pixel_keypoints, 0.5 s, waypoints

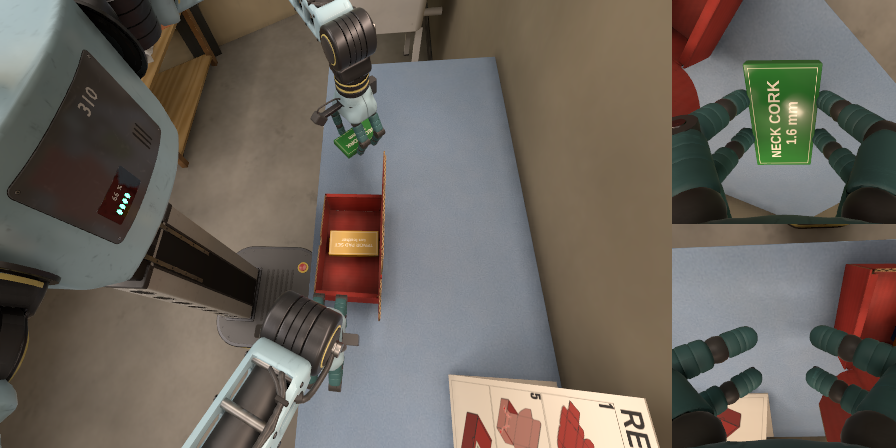R -8 198 521, 12 39 91, 8 -92 38, 34, tips 19 -25 109, 19 25 110, -19 25 110, -19 -25 109. L 47 -192 662, 13 38 92, -58 -72 38, 49, tips 19 32 130, 19 -34 131, -19 -33 131, -19 33 131. Base. Camera 682, -12 -39 -91

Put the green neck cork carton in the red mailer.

R482667499493701498495645501t500500500i500500500m500500501r500500500 L496417429503448439505483444t500492499i500513498m500513498r500487498 B500500500
